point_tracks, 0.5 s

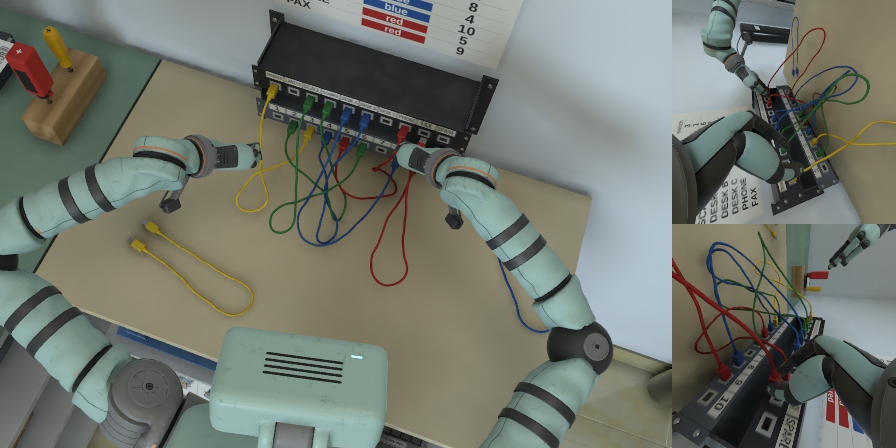R 144 -128 1185, 22 -29 93, -94 -32 12, 5, tips 13 26 104, 13 49 105, 6 38 53. L -159 -124 1130, -2 -29 96, -100 -1 -3, 14, tips 13 -21 105, 13 -58 106, 6 -36 62. Base. Camera 1219, 3 -42 -91
0: (408.7, 164.5, 1.073)
1: (423.1, 152.7, 1.184)
2: (409.9, 148.4, 1.187)
3: (0.013, 0.026, 0.104)
4: (0.013, 0.049, 0.105)
5: (0.006, 0.038, 0.053)
10: (231.7, 164.3, 1.015)
11: (230.6, 149.4, 1.129)
12: (250.7, 149.7, 1.130)
13: (0.013, -0.021, 0.105)
14: (0.013, -0.058, 0.106)
15: (0.006, -0.036, 0.062)
base: (0.000, 0.000, 0.000)

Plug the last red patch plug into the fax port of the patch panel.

0: (410.5, 158.8, 1.076)
1: (422.1, 147.7, 1.187)
2: (411.3, 144.3, 1.189)
3: (0.015, 0.037, 0.101)
4: (0.015, 0.037, 0.101)
10: (231.6, 164.4, 1.015)
11: (230.6, 149.5, 1.129)
12: (250.6, 149.7, 1.130)
13: (0.014, -0.021, 0.105)
14: (0.013, -0.057, 0.106)
15: (0.006, -0.036, 0.061)
